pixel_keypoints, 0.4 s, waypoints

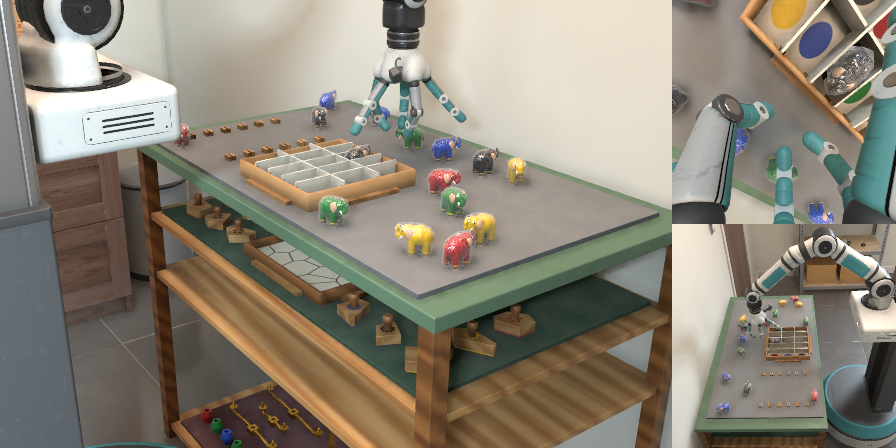R 122 -185 1583, 0 92 38, -42 -35 84, 42, tips 0 -29 147, 113 -37 129, 17 23 147, -17 24 147, -111 -36 131. Base. Camera 522, 0 -92 -38

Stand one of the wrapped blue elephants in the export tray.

R609260528610358527602345529t500500500i500500500m500500500r500500500l498499498 B500500500
